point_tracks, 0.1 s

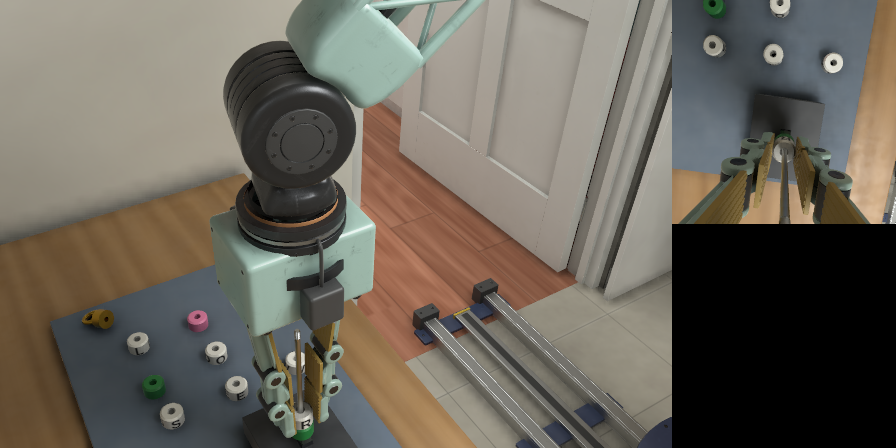R -37 186 724, 0 79 61, 87 -30 40, 25. Base. Camera 1526, 0 -79 -61
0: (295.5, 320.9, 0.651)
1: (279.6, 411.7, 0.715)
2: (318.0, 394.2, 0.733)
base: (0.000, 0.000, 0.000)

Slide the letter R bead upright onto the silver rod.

0: (295.5, 320.9, 0.651)
1: (272.5, 415.0, 0.712)
2: (324.8, 391.1, 0.736)
